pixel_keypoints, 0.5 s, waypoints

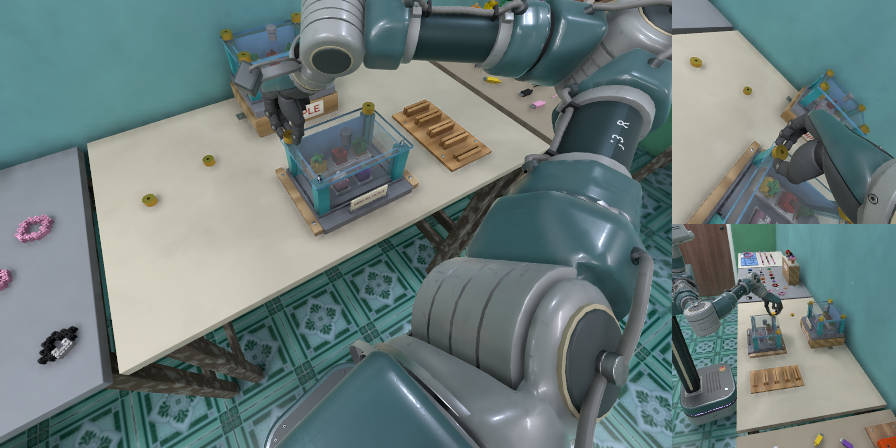R -83 -162 505, 0 55 84, -64 -64 42, 18, tips 14 30 124, 24 62 125, 6 63 125, -10 43 56, -22 42 51. Base. Head -41 57. Camera 454, 0 -55 -84

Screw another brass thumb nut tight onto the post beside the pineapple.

R442261503450368505456357498t503510498i499497499m500497499r500500500l500500500
